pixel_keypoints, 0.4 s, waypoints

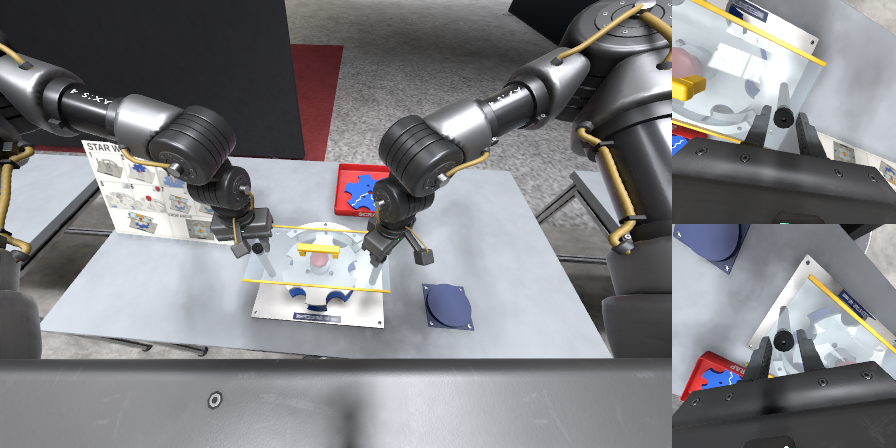R 107 75 530, 0 58 81, -72 57 -40, 35. L -192 57 543, 0 58 81, -100 8 -6, 36. Base. Head 0 54. Camera 639, 0 -58 -81

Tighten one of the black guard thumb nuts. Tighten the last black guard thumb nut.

R553503502540531510546563492 L403490504413547480428521526 B500500499 E501500
